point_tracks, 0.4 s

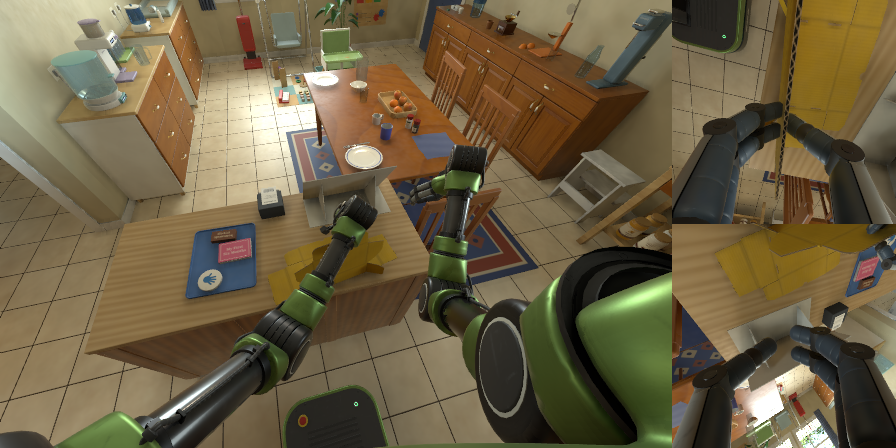R 268 -80 847, -50 30 81, -86 -10 -50, 12, tips 0 -16 146, 12 14 147, -12 14 147. L 31 62 872, 0 62 78, -39 -72 57, 0, tips 0 6 145, 12 -8 146, -12 -8 146. Base. Head -14 52. Camera 1824, 0 -61 -79
0: (447.6, 183.2, 0.749)
1: (419.8, 199.5, 0.855)
2: (412.9, 198.1, 0.839)
3: (0.000, -0.016, 0.146)
4: (0.012, 0.014, 0.147)
5: (-0.012, 0.014, 0.147)
10: (345.0, 218.9, 0.778)
11: (342.9, 239.1, 0.878)
12: (345.3, 243.6, 0.866)
13: (0.000, 0.006, 0.145)
14: (0.012, -0.008, 0.146)
15: (-0.012, -0.008, 0.146)
base: (0.000, 0.000, 0.000)
head: (-0.249, 0.912)

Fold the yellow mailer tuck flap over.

0: (447.7, 183.2, 0.749)
1: (419.9, 199.5, 0.855)
2: (413.0, 198.1, 0.839)
3: (0.000, -0.015, 0.146)
10: (350.7, 219.5, 0.773)
11: (348.8, 241.5, 0.868)
12: (352.5, 245.4, 0.857)
13: (0.000, -0.018, 0.131)
14: (0.012, 0.012, 0.136)
15: (-0.012, 0.011, 0.137)
head: (-0.250, 0.914)
